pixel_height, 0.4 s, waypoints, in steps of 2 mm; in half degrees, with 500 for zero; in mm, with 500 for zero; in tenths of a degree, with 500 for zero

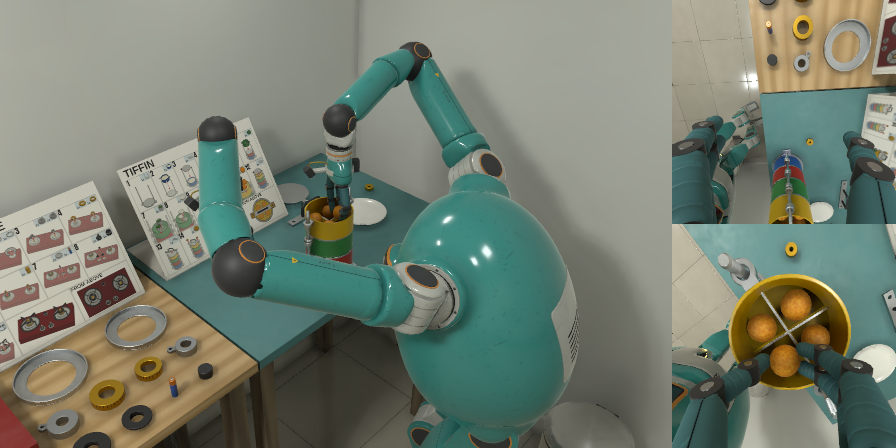R 11 871 1324, 1 100 1, -27 0 96, 27, tips 0 -23 145, 12 21 147, -12 22 147. L -219 796 1106, -1 100 1, -65 -1 76, 126, tips 0 75 146, 12 -74 147, -12 -74 147. Base. Camera 1945, 0 57 82, 100 0 0

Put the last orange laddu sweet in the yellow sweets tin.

R339210537500500500497t500502500i500499500m500498499 L227237574t500499500i500501500m500500500 B500500500
